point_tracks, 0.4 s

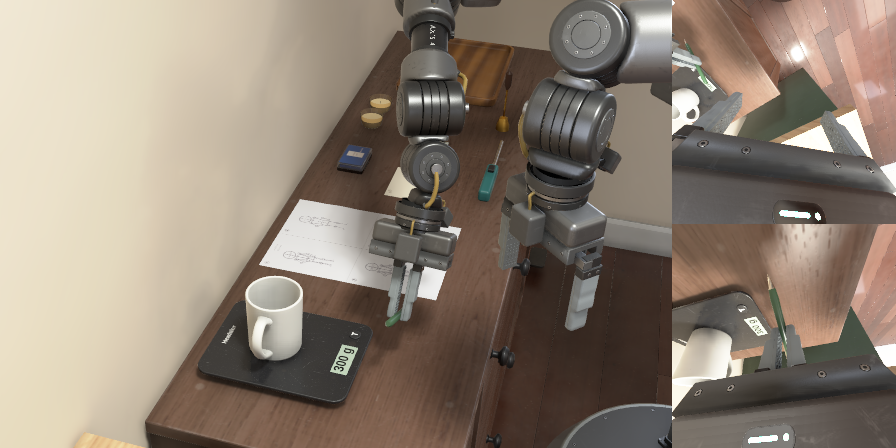R 90 121 1349, -19 97 15, 94 22 -25, 8. L 227 70 1063, -1 83 56, 47 50 -73, 110. Camera 945, 2 -83 -56
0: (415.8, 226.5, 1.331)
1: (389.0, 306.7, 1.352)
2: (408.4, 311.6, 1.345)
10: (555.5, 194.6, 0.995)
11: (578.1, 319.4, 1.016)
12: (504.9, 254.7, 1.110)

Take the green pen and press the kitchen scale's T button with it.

0: (400.4, 213.5, 1.367)
1: (371.0, 292.4, 1.350)
2: (384.7, 295.9, 1.344)
10: (555.6, 194.3, 0.996)
11: (578.2, 319.1, 1.016)
12: (505.0, 254.5, 1.110)
